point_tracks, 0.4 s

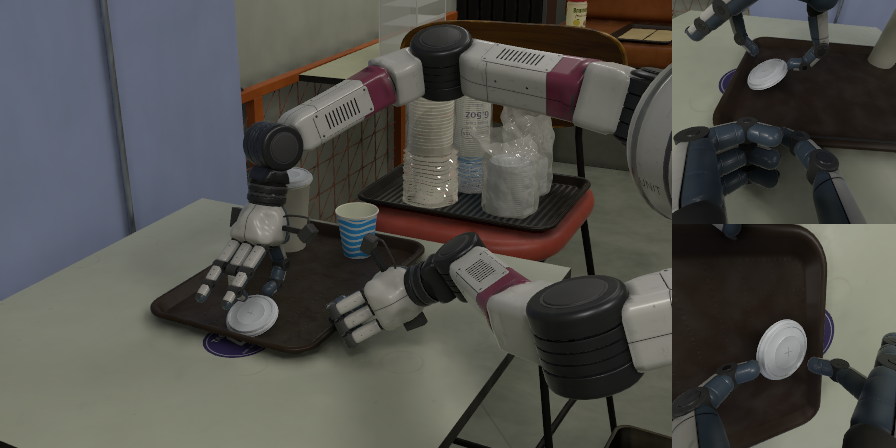R -124 113 1326, -13 98 12, -49 4 -87, 49, tips 0 -34 130, 23 103 129, 0 32 131, -23 103 129. L 5 138 1292, -73 35 59, 49 -34 80, 0, tips 0 -1 145, 23 -11 108, 0 -11 108, -23 -11 108. Camera 648, -3 -93 -38
0: (263.1, 219.4, 1.312)
1: (266.6, 294.4, 1.356)
2: (240.5, 299.8, 1.297)
3: (0.000, -0.034, 0.130)
4: (0.023, 0.103, 0.129)
5: (0.000, 0.032, 0.131)
6: (-0.023, 0.103, 0.129)
10: (401.0, 291.7, 1.220)
11: (341.8, 313.2, 1.300)
12: (335.2, 318.9, 1.284)
13: (0.000, -0.001, 0.145)
14: (0.023, -0.011, 0.108)
15: (0.000, -0.011, 0.108)
16: (-0.023, -0.011, 0.108)

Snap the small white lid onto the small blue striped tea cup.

0: (264.2, 210.0, 1.312)
1: (259.7, 289.1, 1.338)
2: (236.3, 287.3, 1.283)
3: (0.000, -0.028, 0.130)
6: (-0.023, 0.102, 0.130)
10: (399.9, 295.4, 1.223)
11: (341.3, 317.2, 1.302)
12: (334.7, 323.0, 1.286)
13: (0.000, 0.007, 0.148)
15: (0.000, -0.012, 0.109)
